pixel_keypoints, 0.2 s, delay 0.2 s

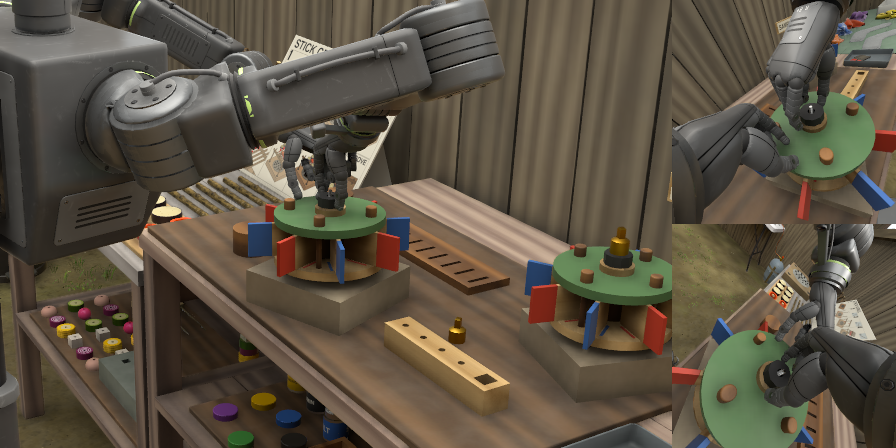R -8 -40 1591, -2 94 35, -43 -33 84, 28, tips 13 12 104, 13 67 106, 5 36 62, -9 34 53, -19 33 47. L -40 -46 1644, -2 100 -7, -100 -2 -2, 9, tips 12 -24 104, 13 -55 105, 5 -37 63, -8 -34 56, -18 -33 50. Base. Camera 705, 3 -93 -36

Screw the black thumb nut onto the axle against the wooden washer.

R497336499512459510477455490t500500500i500500500m500500501r500500502l500500501 L475333500461453500484454500t500500500i500498500m500500499r500500500l500500500 B500500500
